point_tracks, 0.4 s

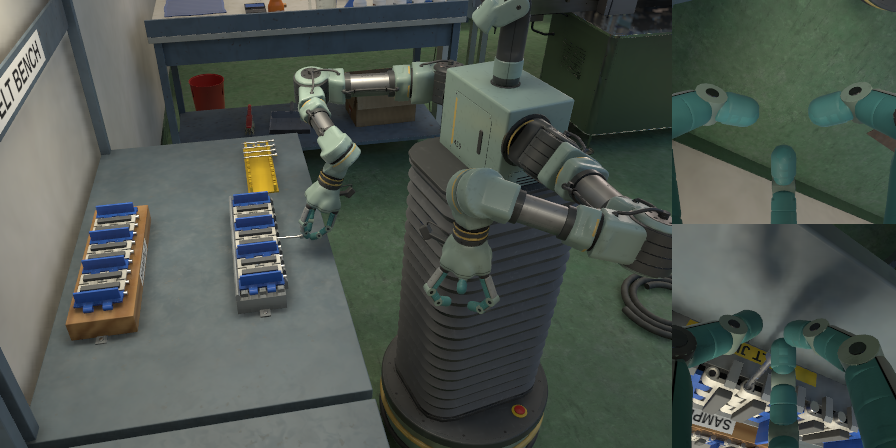R -66 23 1512, -32 81 49, 18 57 -80, 11, tips 0 -25 147, 8 4 147, -7 3 147. L 228 143 1088, 1 82 58, 26 -56 79, 36, tips 0 26 132, 23 -13 132, -22 -13 132. Base. Camera 942, -1 -81 -58
0: (324.1, 193.0, 1.453)
1: (308.4, 228.5, 1.525)
2: (310.2, 235.6, 1.499)
3: (0.000, -0.025, 0.147)
4: (0.008, 0.004, 0.147)
5: (-0.007, 0.003, 0.147)
10: (466.5, 249.3, 1.019)
11: (460.1, 291.1, 1.110)
12: (457.2, 311.1, 1.066)
13: (0.000, 0.026, 0.132)
14: (0.023, -0.013, 0.132)
15: (-0.022, -0.013, 0.132)
base: (0.000, 0.000, 0.000)

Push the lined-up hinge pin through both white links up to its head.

0: (306.1, 194.8, 1.443)
1: (291.1, 230.2, 1.515)
2: (292.7, 237.7, 1.489)
4: (0.007, 0.004, 0.147)
5: (-0.009, 0.005, 0.146)
10: (466.3, 249.5, 1.019)
11: (459.9, 291.3, 1.110)
12: (457.0, 311.4, 1.066)
13: (0.000, 0.027, 0.132)
15: (-0.022, -0.013, 0.133)
